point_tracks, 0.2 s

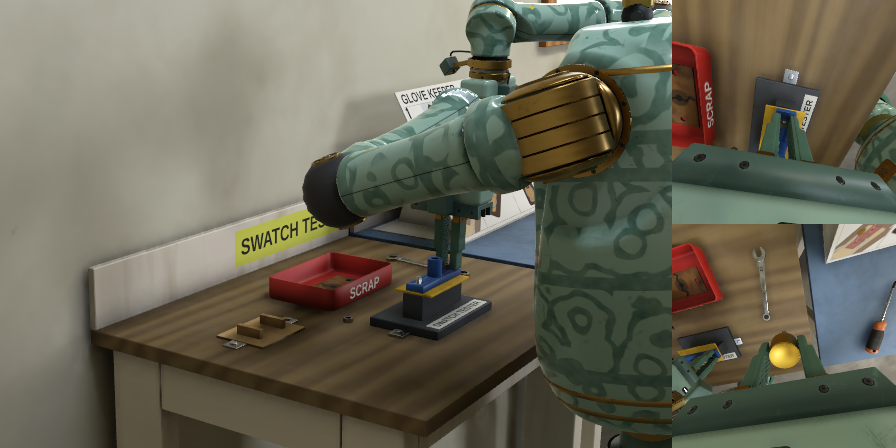R 242 -117 1824, -2 97 24, 55 -19 81, 37. L 166 53 1651, -2 97 25, 82 16 -54, 12. Base. Camera 1387, 1 -97 -24
0: (487.8, 77.3, 1.795)
1: (475.8, 153.5, 1.801)
2: (491.5, 148.8, 1.847)
10: (451.7, 179.0, 1.621)
11: (457.3, 260.6, 1.642)
12: (438.2, 256.8, 1.660)
base: (0.000, 0.000, 0.000)

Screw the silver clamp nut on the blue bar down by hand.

0: (487.9, 76.7, 1.794)
1: (476.6, 152.7, 1.802)
2: (490.8, 148.4, 1.844)
10: (451.1, 180.0, 1.621)
11: (453.6, 261.1, 1.644)
12: (441.7, 258.8, 1.655)
